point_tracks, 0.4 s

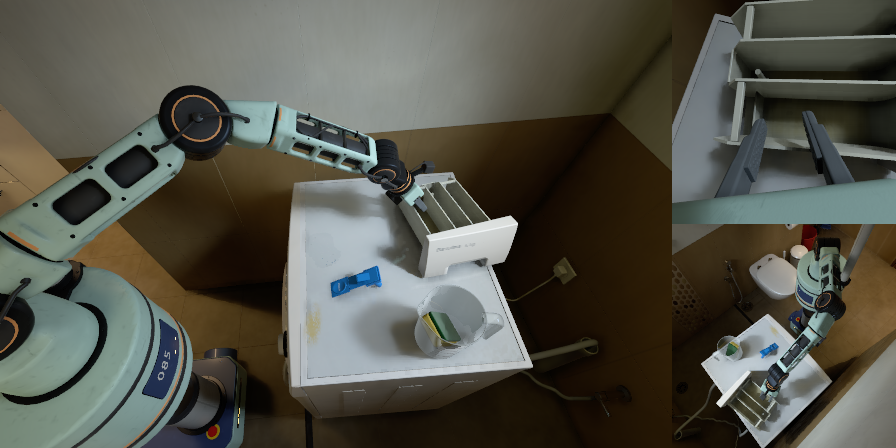R 230 -56 862, 55 35 76, 46 63 -63, 40. Camera 733, -2 -59 -81
0: (400.9, 183.5, 0.771)
1: (411.0, 196.7, 0.881)
2: (424.6, 209.4, 0.843)

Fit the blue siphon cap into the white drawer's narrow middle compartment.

0: (378.7, 192.9, 0.756)
1: (390.4, 203.8, 0.868)
2: (404.9, 216.2, 0.832)
